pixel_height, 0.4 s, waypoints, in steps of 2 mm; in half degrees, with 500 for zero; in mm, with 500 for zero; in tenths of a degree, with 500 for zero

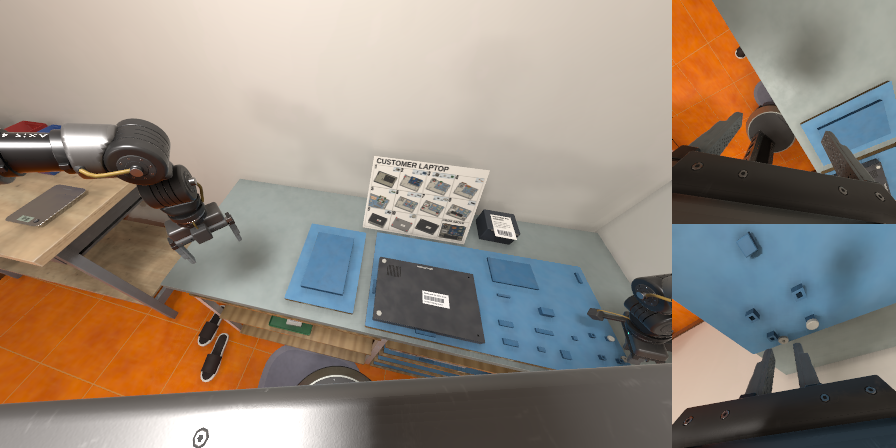R 824 713 113, 40 88 -26, 47 5 88, 27. L -317 494 324, 0 100 0, 82 0 58, 110. Base. Camera 1593, 0 78 63, 100 0 0

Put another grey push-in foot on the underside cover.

R630353439500500500500 L215246549 B500500500
